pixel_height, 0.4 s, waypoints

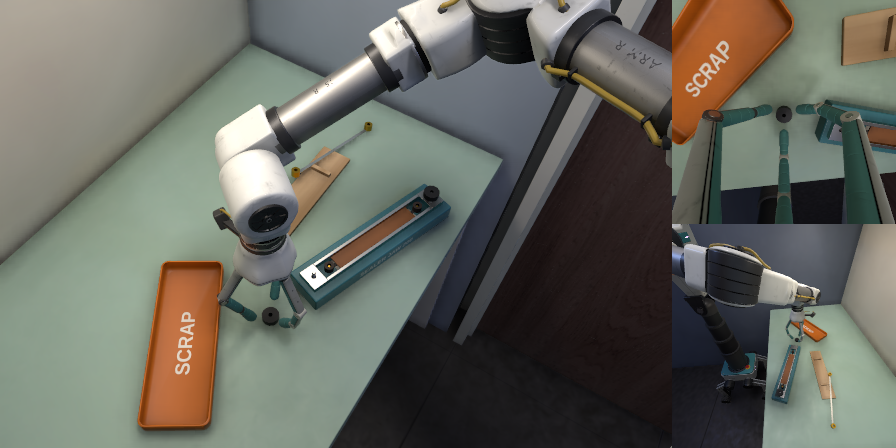R -61 850 431, 0 100 0, 94 0 34, 42, tips 0 -27 200, 23 14 200, -24 14 200. Base. Camera 881, 4 82 58, 100 -5 0

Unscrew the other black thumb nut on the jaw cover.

R293272094506554511506t500497500i503501500m497502500 B500500500
